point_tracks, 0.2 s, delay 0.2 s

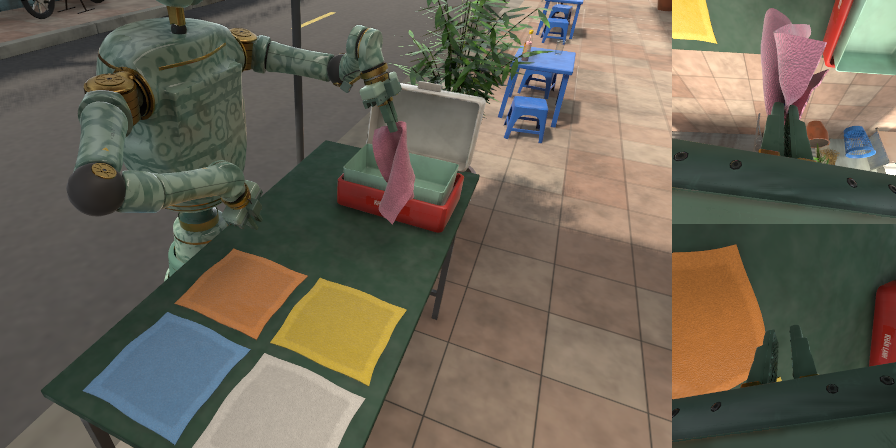R -214 -6 1205, 19 46 87, 38 -85 37, 15. L 147 -248 1151, 38 84 38, 56 -54 63, 3. Base. Camera 854, 2 -81 -59
0: (237.8, 197.8, 1.101)
1: (251.7, 226.4, 1.199)
2: (257.5, 215.3, 1.212)
10: (376.4, 79.8, 1.106)
11: (395.0, 123.5, 1.159)
12: (390.5, 127.1, 1.144)
base: (0.000, 0.000, 0.000)

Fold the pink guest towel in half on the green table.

0: (237.8, 197.8, 1.101)
1: (251.6, 226.4, 1.199)
2: (257.5, 215.3, 1.212)
10: (374.7, 85.9, 1.108)
11: (393.5, 129.4, 1.159)
12: (387.4, 133.3, 1.150)
